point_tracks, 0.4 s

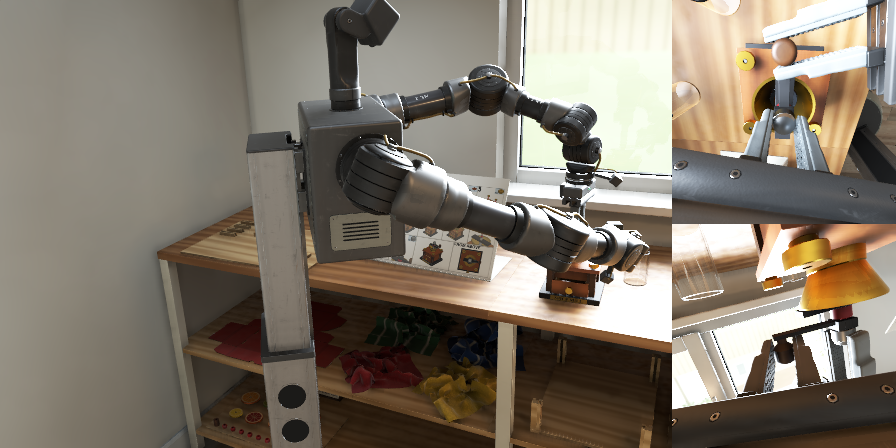R 691 24 1588, 19 -18 96, -98 -1 19, 20. L 628 7 1613, 6 94 33, -62 29 -73, 24. Base. Camera 755, -6 -94 -33
0: (615.1, 242.3, 1.472)
1: (612.1, 232.5, 1.584)
2: (595.4, 232.2, 1.592)
10: (578.7, 181.5, 1.574)
11: (572.7, 228.4, 1.597)
12: (578.5, 223.4, 1.630)
base: (0.000, 0.000, 0.000)

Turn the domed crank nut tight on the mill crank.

0: (615.1, 242.2, 1.472)
1: (607.8, 232.4, 1.586)
2: (599.5, 232.2, 1.590)
10: (578.7, 181.6, 1.575)
11: (571.7, 226.1, 1.614)
12: (579.5, 225.8, 1.613)
